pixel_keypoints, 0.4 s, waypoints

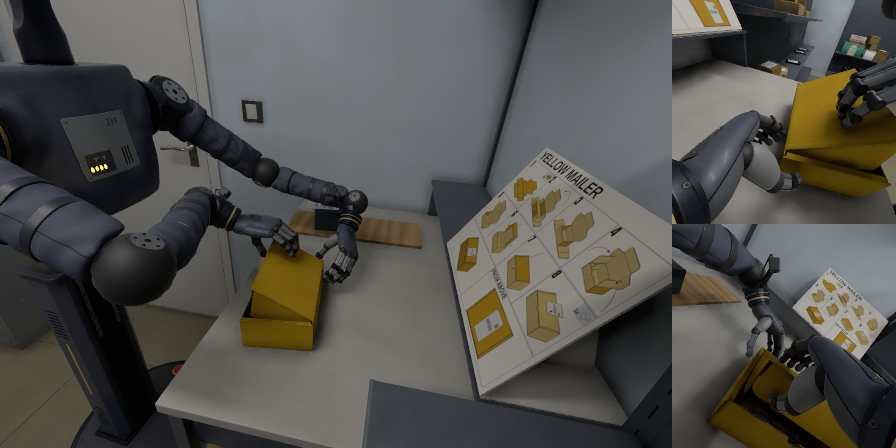R -138 71 795, 35 82 46, 94 -33 -12, 51, tips 15 14 125, 21 80 125, 4 80 125, -13 81 122, -28 82 110. L -38 119 850, -67 74 6, -42 -44 80, 60, tips 15 -9 125, 21 -85 125, 4 -84 126, -12 -85 121, -28 -87 110. Base. Camera 564, 4 -88 -47

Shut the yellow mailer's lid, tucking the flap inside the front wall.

R423487508432552507454541509t499503500i500500500m500500500r500500500l500500500 L515515500479554497490576504t500499500i501504500m500500500r500500500 B500500500
